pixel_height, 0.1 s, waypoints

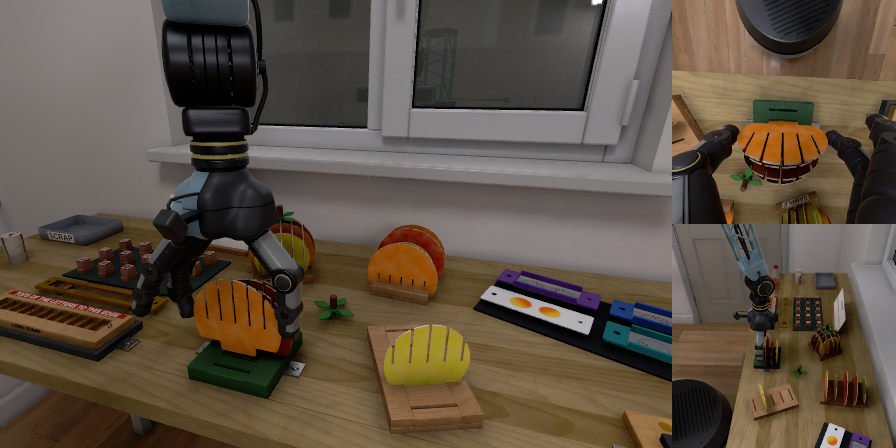R -125 255 393, -1 100 -5, -95 1 31, 117, tips 0 -73 176, 30 110 167, 0 68 178, -30 111 167. Camera 344, 0 34 94, 100 0 0

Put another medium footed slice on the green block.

R234313084500500500485t500503500m500495500r500501500
